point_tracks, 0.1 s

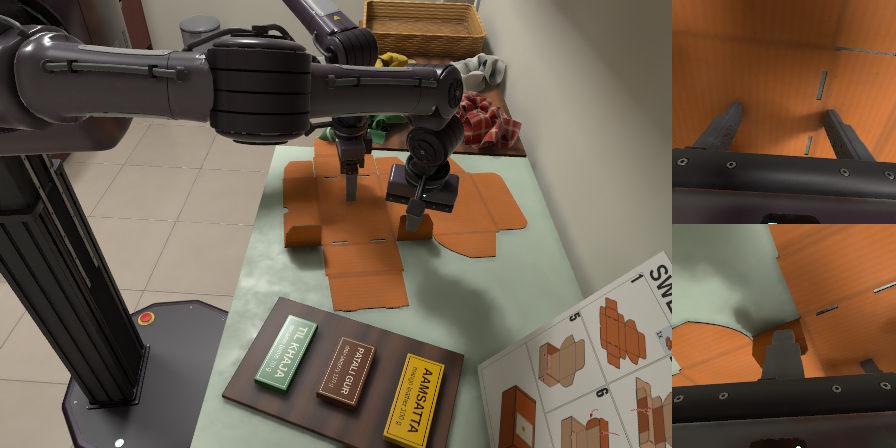R 138 -1 863, -3 60 80, -97 -20 11, 0. L 25 -91 1023, -1 74 68, -11 -67 73, 85. Base. Camera 641, 1 -74 -68
0: (423.4, 177.3, 0.767)
1: (417.0, 223.3, 0.861)
2: (406.1, 221.2, 0.864)
10: (348.4, 132.1, 0.942)
11: (343.6, 166.1, 1.062)
12: (350.1, 196.0, 0.985)
base: (0.000, 0.000, 0.000)

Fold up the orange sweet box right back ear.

0: (418.5, 170.4, 0.803)
1: (412.9, 216.6, 0.895)
2: (402.3, 214.5, 0.898)
10: (348.2, 135.9, 0.950)
11: (343.5, 169.4, 1.069)
12: (349.8, 199.1, 0.992)
base: (0.000, 0.000, -0.001)
